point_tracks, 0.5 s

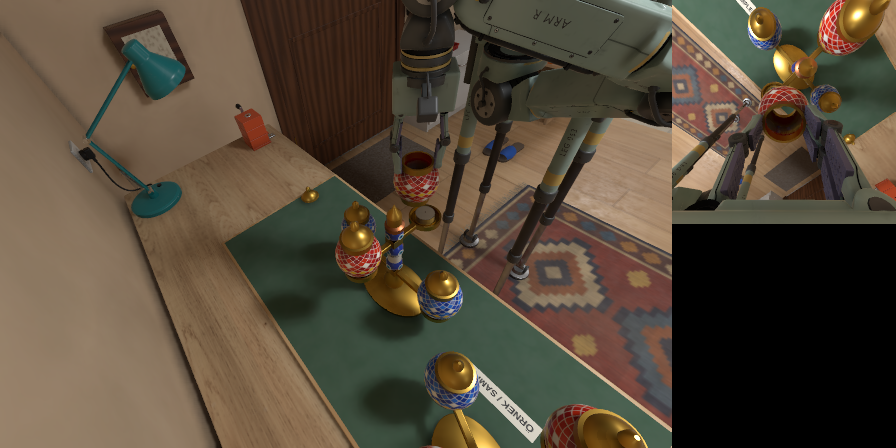R 137 -112 513, 14 65 75, -98 -1 19, 51. Base. Camera 664, -14 -65 -75
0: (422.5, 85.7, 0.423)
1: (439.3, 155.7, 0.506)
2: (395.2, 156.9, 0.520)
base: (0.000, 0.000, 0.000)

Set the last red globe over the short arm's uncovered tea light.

0: (436.0, 105.5, 0.438)
1: (449.1, 170.1, 0.521)
2: (408.8, 171.1, 0.534)
